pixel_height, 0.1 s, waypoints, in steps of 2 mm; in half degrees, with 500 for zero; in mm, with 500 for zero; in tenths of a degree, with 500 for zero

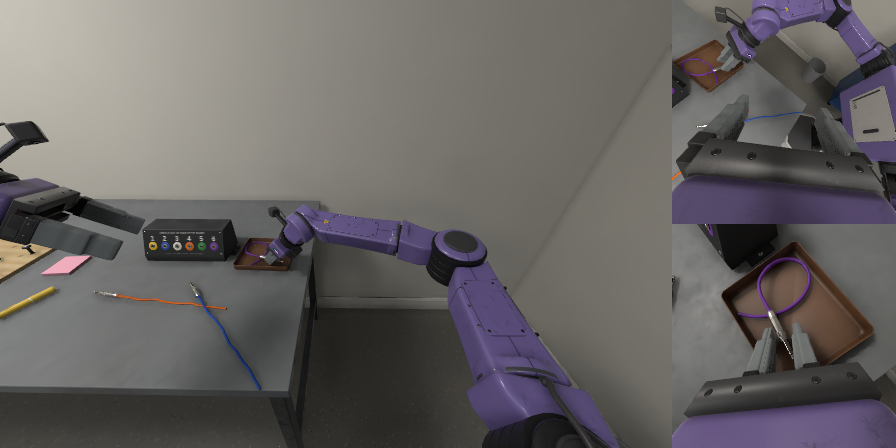R -194 458 531, -56 77 31, 49 0 87, 26. L -328 199 281, 75 62 22, 43 -21 -88, 94. Base. Camera 1280, 0 54 84, 100 0 0

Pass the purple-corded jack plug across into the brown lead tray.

R272255412500500500500 L121234541500499500500 B500500500
